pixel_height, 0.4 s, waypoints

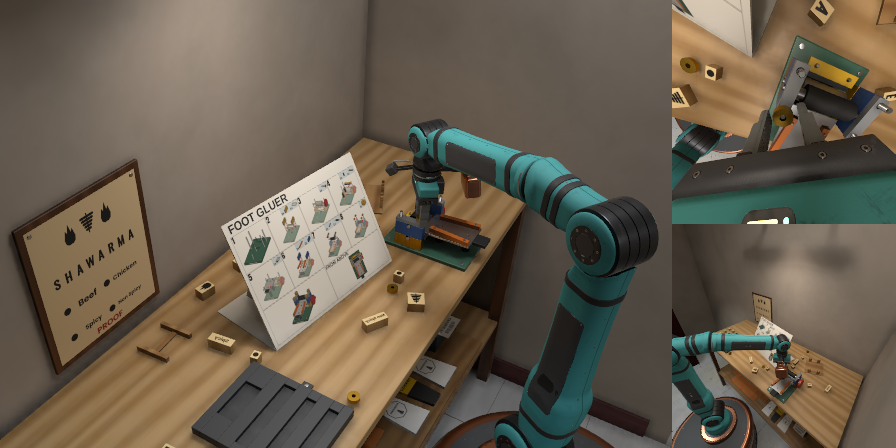R 235 1001 1433, 0 100 0, -6 0 100, 36. Base. Camera 1110, 1 58 81, 100 -2 0

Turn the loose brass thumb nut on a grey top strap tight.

R421216109499393500500 B500500500
